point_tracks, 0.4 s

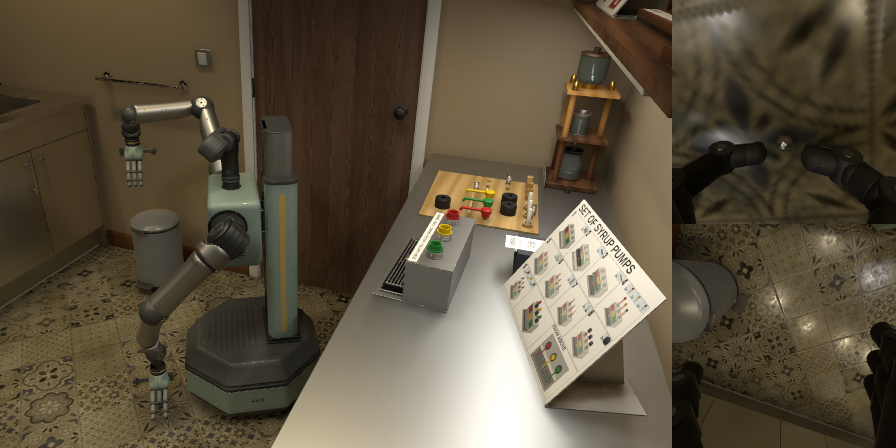R -863 -205 2355, -3 90 44, 19 44 -88, 126, tips 0 -75 145, 23 74 147, 0 74 147, -23 74 147. L -689 706 2150, -1 93 37, -19 -36 91, 23, tips 0 21 129, 23 -103 129, 0 -20 130, -23 -102 129. Base. Camera 1626, 3 -90 -44
0: (132.8, 149.5, 2.302)
1: (138.5, 169.9, 2.419)
2: (134.3, 182.1, 2.291)
3: (0.000, -0.075, 0.145)
4: (0.023, 0.074, 0.147)
5: (0.000, 0.074, 0.147)
6: (-0.023, 0.074, 0.147)
10: (158.1, 376.0, 2.106)
11: (161.9, 397.3, 2.170)
12: (160.8, 404.6, 2.131)
13: (0.000, 0.021, 0.129)
14: (0.023, -0.103, 0.129)
15: (0.000, -0.020, 0.130)
16: (-0.023, -0.102, 0.129)
base: (0.000, 0.000, 0.000)

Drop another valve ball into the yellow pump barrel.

10: (158.2, 377.9, 2.110)
11: (162.0, 399.1, 2.174)
12: (160.9, 406.4, 2.135)
